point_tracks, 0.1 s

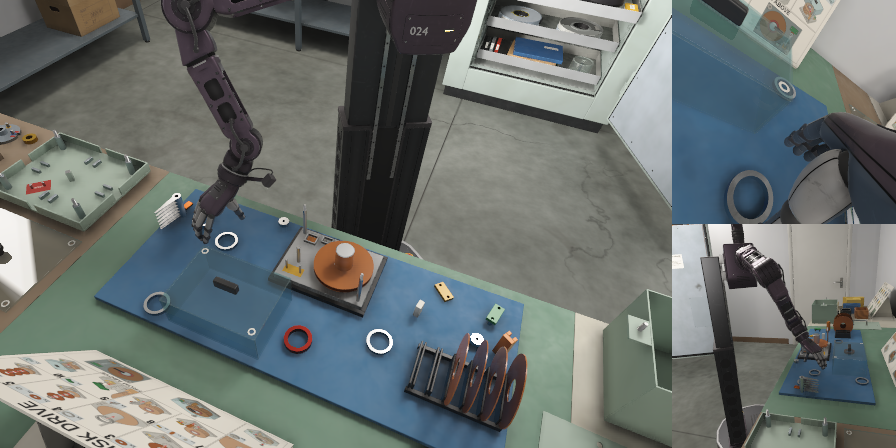R -252 8 961, -5 67 74, -70 50 -50, 81, tips 13 -11 103, 18 89 104, 3 89 105, -10 91 103, -24 88 86. Base. Camera 799, 5 -67 -74
0: (213.8, 187.3, 0.872)
1: (240.7, 215.2, 0.986)
2: (203.2, 238.1, 0.936)
3: (0.013, -0.011, 0.103)
4: (0.018, 0.089, 0.104)
5: (0.003, 0.089, 0.105)
6: (-0.010, 0.091, 0.103)
7: (-0.024, 0.088, 0.086)
base: (0.000, 0.000, 0.000)

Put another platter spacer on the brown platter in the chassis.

0: (213.8, 187.3, 0.872)
1: (240.7, 215.2, 0.986)
2: (203.1, 238.1, 0.936)
4: (0.017, 0.089, 0.104)
5: (0.003, 0.090, 0.106)
6: (-0.010, 0.090, 0.103)
7: (-0.024, 0.088, 0.087)
